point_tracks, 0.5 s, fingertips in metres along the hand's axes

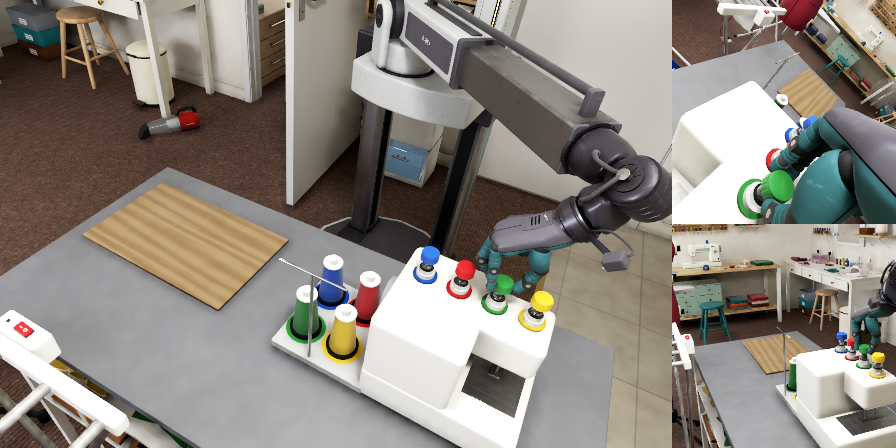R 256 89 725, -6 76 65, -94 -26 22, 23, tips 14 25 122, 24 63 123, 6 63 123, -8 28 64, -17 31 56. Base. Camera 798, 6 -76 -65
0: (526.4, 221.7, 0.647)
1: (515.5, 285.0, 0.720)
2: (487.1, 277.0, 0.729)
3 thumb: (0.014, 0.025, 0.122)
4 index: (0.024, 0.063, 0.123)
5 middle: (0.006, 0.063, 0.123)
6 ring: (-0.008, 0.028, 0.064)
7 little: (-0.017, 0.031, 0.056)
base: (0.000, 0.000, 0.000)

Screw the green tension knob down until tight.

0: (527.2, 222.8, 0.646)
1: (515.6, 279.5, 0.729)
2: (488.1, 284.9, 0.717)
3 thumb: (0.014, 0.021, 0.122)
4 index: (0.023, 0.067, 0.123)
5 middle: (0.006, 0.067, 0.123)
7 little: (-0.017, 0.031, 0.057)
